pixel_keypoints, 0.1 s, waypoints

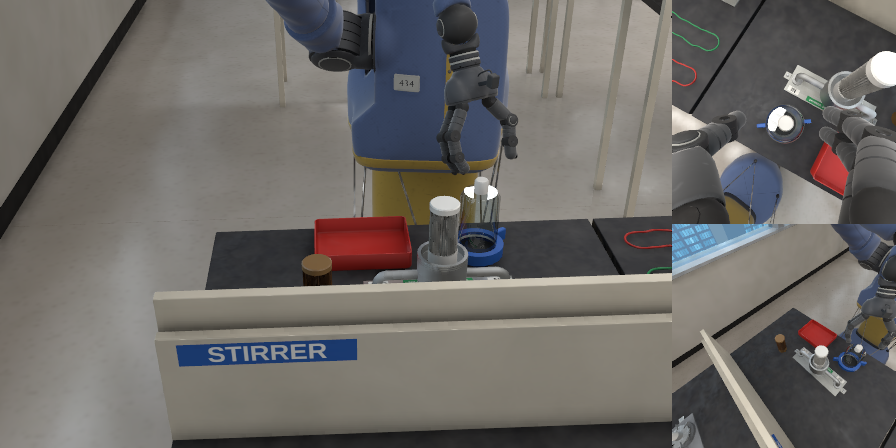R 296 -134 1619, 23 97 12, -89 26 -38, 101, tips 0 -62 177, 15 61 178, -15 61 178. Base. Camera 958, -3 -85 -52

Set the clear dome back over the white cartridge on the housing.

R632330509668407508620426510t500499500i500500500m500500500 B500500499
